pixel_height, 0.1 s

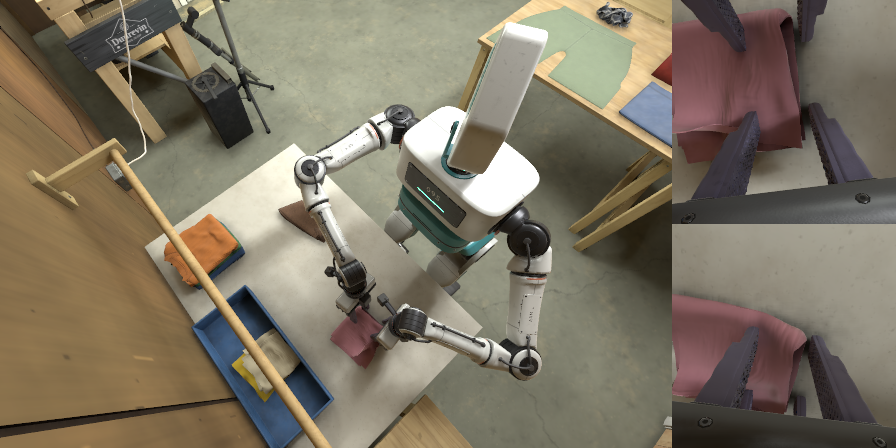R 35 1133 210, 9 97 -21, 66 10 74, 51. L 99 1133 152, -23 97 6, 66 11 74, 50. Base. Camera 1152, -3 91 42, 100 4 0

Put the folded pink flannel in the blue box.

R359312016500500500500 L379329017 B500500500
